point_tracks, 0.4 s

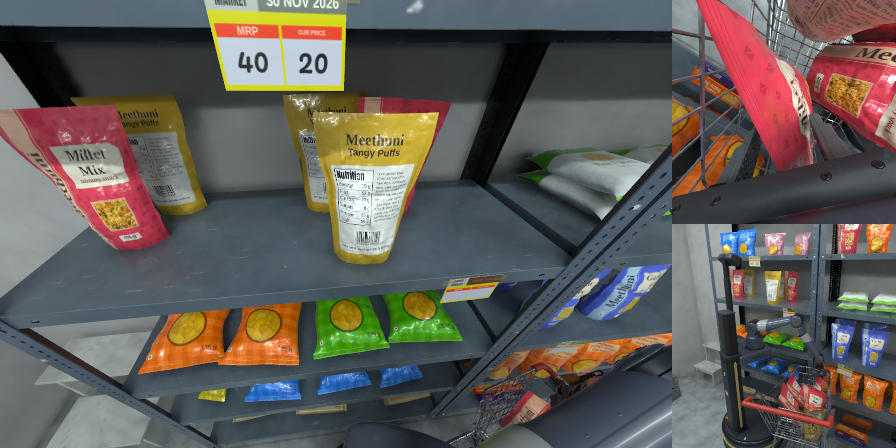R 681 611 701, 0 79 61, -57 50 -65, 60. Base. Head 13 38. Camera 1616, 0 -79 -61
0: (578.0, 406.9, 0.628)
1: (552.0, 404.9, 0.727)
2: (553.6, 432.2, 0.675)
base: (0.000, 0.000, 0.000)
head: (0.235, 0.657)

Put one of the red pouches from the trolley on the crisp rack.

0: (578.2, 407.0, 0.627)
1: (552.7, 413.9, 0.709)
2: (553.1, 422.6, 0.692)
head: (0.232, 0.657)
